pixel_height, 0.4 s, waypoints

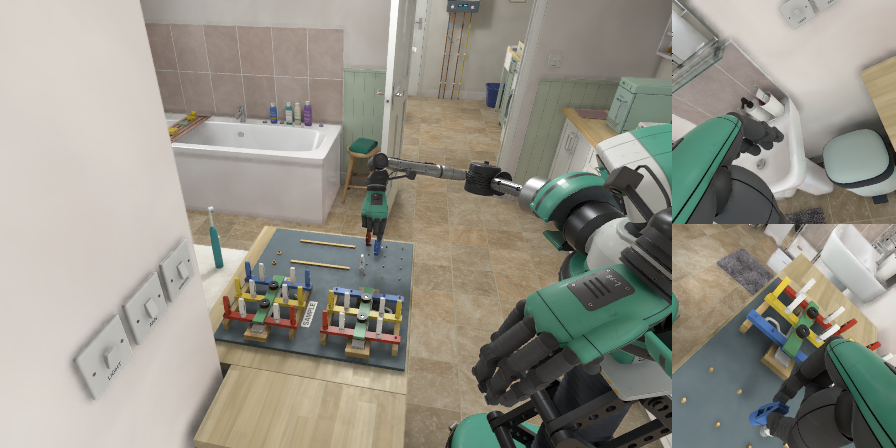R 135 694 1034, 0 100 -1, -9 -1 -100, 0, tips 15 36 124, 16 56 125, 7 43 66, -10 40 58, -22 40 53. L 210 349 277, 0 100 0, 100 0 9, 96, tips 15 12 123, 21 -106 124, 4 -106 125, -13 -107 122, -28 -104 102. Base. Camera 831, 0 53 85, 100 -1 0

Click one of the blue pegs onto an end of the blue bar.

R358248139499509501500t501510497i502489496m500501497r500501499l500501499 L538367483 B500500500
